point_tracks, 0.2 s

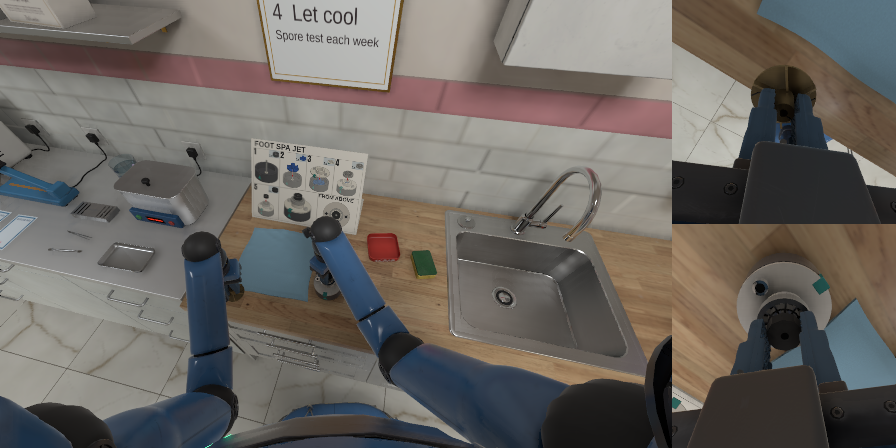R -24 157 838, 0 62 78, -63 61 -48, 28. L -300 186 788, -1 59 81, 98 -17 13, 17. Base. Camera 840, 0 -62 -78
0: (326.0, 253.3, 0.744)
1: (332.0, 268.9, 0.850)
2: (321.9, 279.8, 0.827)
10: (216.7, 268.5, 0.692)
11: (237.4, 286.3, 0.791)
12: (224.3, 288.9, 0.786)
base: (0.000, 0.000, 0.000)

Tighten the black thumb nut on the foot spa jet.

0: (326.3, 253.9, 0.746)
1: (333.8, 267.9, 0.854)
2: (320.6, 281.9, 0.825)
10: (216.7, 268.4, 0.692)
11: (234.4, 286.9, 0.790)
12: (227.3, 288.2, 0.787)
